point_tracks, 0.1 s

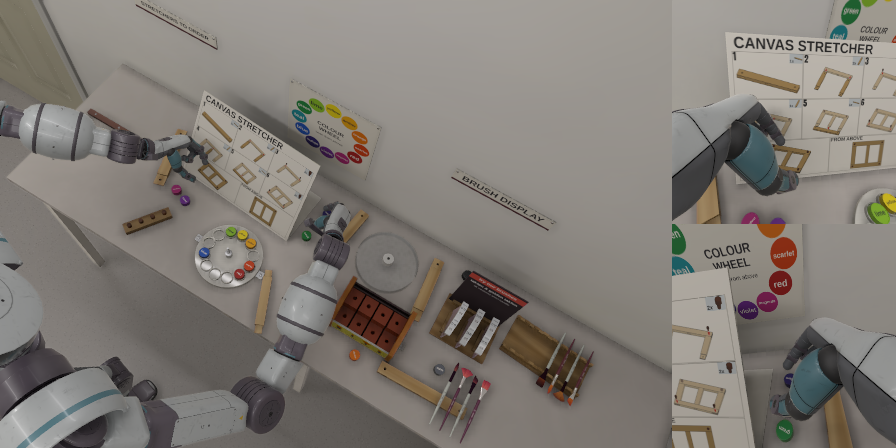R -51 -29 1740, -51 -10 85, 73 -58 36, 30, tips 22 23 153, 22 93 154, 9 55 92. L -439 -176 1748, 43 60 68, -44 79 -41, 31, tips 21 -23 154, 22 -93 155, 9 -54 93. Base. Camera 1682, 10 -42 -90
0: (338.3, 217.3, 1.637)
1: (312.9, 218.5, 1.730)
2: (324.6, 209.3, 1.749)
3: (0.022, 0.023, 0.153)
4: (0.022, 0.093, 0.154)
5: (0.009, 0.055, 0.092)
10: (172.8, 141.0, 1.666)
11: (192.1, 173.4, 1.737)
12: (200.8, 161.4, 1.758)
13: (0.021, -0.023, 0.154)
14: (0.022, -0.093, 0.155)
15: (0.009, -0.054, 0.093)
base: (0.000, 0.000, 0.000)

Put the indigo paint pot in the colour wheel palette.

0: (342.9, 216.7, 1.683)
1: (319.7, 215.3, 1.781)
2: (332.4, 207.8, 1.797)
4: (0.022, 0.092, 0.154)
5: (0.009, 0.054, 0.092)
10: (172.7, 141.0, 1.666)
11: (192.0, 173.4, 1.737)
12: (200.8, 161.4, 1.758)
13: (0.021, -0.022, 0.154)
